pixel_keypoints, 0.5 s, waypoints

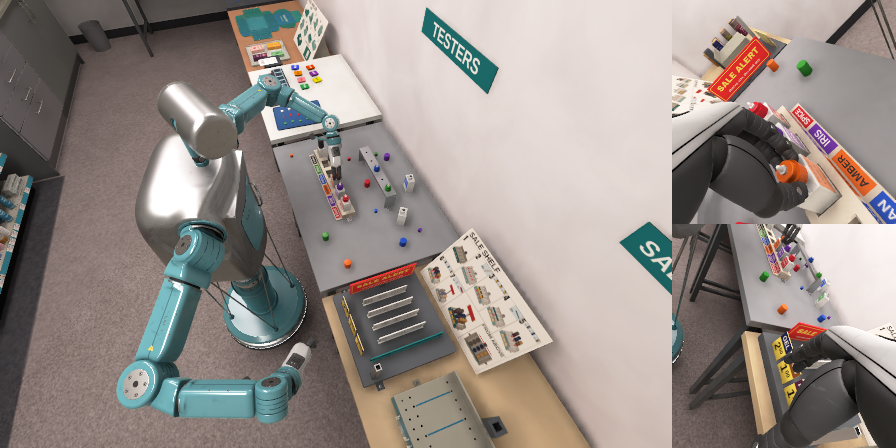R -97 386 861, 2 56 83, 42 -75 50, 96, tips 15 -12 123, 21 106 124, 4 106 125. L -4 -220 1386, 2 57 82, -26 -79 55, 20, tips 16 -29 124, 24 -64 125, 6 -64 125. Base. Camera 1114, -2 -56 -83

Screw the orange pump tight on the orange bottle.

R458693500454739500474677500 L497395500499422497497428503t498487496i499508498m500507497
